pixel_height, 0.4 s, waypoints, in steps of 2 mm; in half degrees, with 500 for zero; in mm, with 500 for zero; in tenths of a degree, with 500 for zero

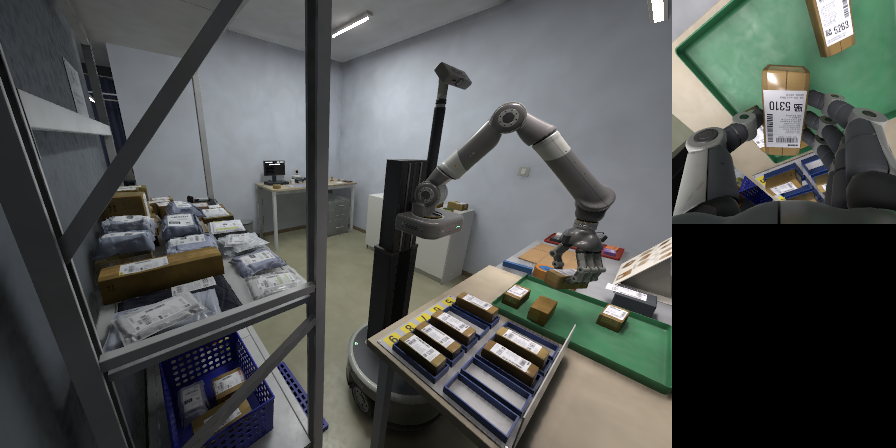R 881 428 810, 1 100 -1, 8 -1 -100, 50, tips 0 -37 175, 30 36 178, 0 36 178, -30 36 178. Base. Camera 1434, 1 31 95, 100 -3 0

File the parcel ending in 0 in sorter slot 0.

R563274512500431501485t500514497i500492499m500492499r500492499 B500500500
